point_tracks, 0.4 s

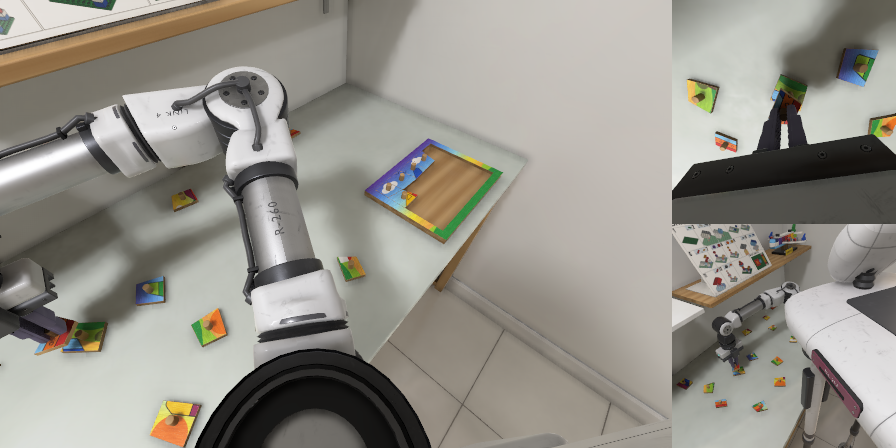R -424 156 433, -1 63 78, 79 -47 39, 11. Base. Camera 506, 0 -63 -77
0: (-30.2, 292.7, 0.340)
1: (35.3, 335.2, 0.427)
2: (59.6, 322.5, 0.439)
base: (0.000, 0.000, 0.000)

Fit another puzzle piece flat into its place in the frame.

0: (73.4, 254.4, 0.374)
1: (118.2, 298.5, 0.464)
2: (131.9, 292.6, 0.471)
